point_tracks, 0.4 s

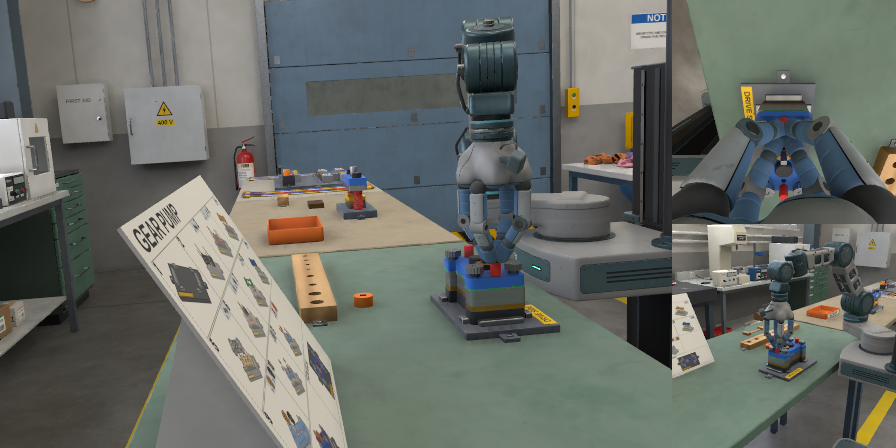R 233 37 980, 6 99 16, -77 -6 64, 2, tips 0 -10 160, 12 0 160, 0 11 159, -12 0 160. Base. Camera 1177, -6 -99 -16
0: (491.8, 166.4, 0.961)
1: (500.7, 248.5, 0.973)
2: (486.8, 247.3, 0.987)
3: (0.000, -0.010, 0.160)
4: (0.012, 0.000, 0.160)
5: (0.000, 0.011, 0.159)
6: (-0.012, 0.000, 0.160)
base: (0.000, 0.000, 0.000)

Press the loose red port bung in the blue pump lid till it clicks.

0: (492.2, 173.8, 0.964)
1: (500.3, 255.5, 0.977)
2: (487.8, 254.3, 0.989)
3: (0.000, -0.002, 0.156)
4: (0.003, 0.000, 0.155)
5: (0.000, 0.003, 0.155)
6: (-0.003, 0.000, 0.155)
